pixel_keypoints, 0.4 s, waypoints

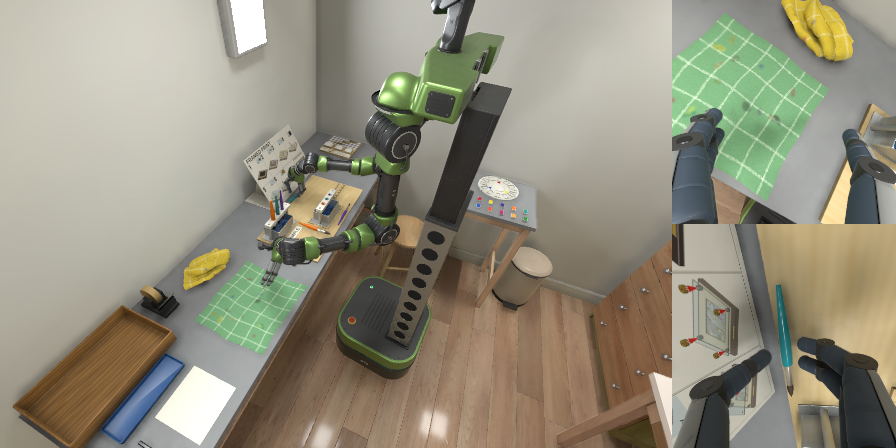R -221 -167 1662, -20 68 70, 87 45 -19, 28, tips 0 -22 145, 12 23 146, -12 23 146. L -258 154 1202, -53 55 65, -5 -79 62, 126, tips 0 75 145, 12 -74 147, -12 -74 147. Base. Camera 1906, 4 -72 -69

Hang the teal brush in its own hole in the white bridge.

R455432515450457515460462510t500496501i500502501m500502501 L445536500 B500500500
